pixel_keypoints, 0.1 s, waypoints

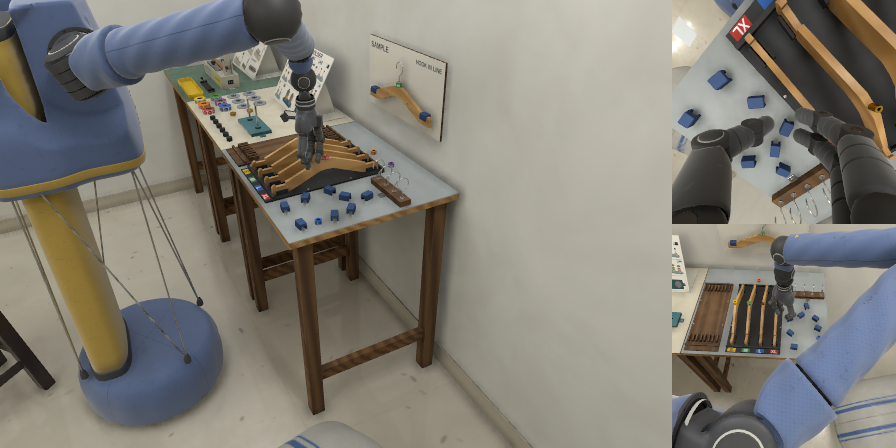R -82 -207 1643, 5 83 55, 34 -54 77, 25, tips 0 -24 176, 15 23 178, -15 24 178. Base. Camera 1651, -4 -84 -54

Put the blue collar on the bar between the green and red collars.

R473371469473430466478418473t500501500i500500500m500500500 B500500499
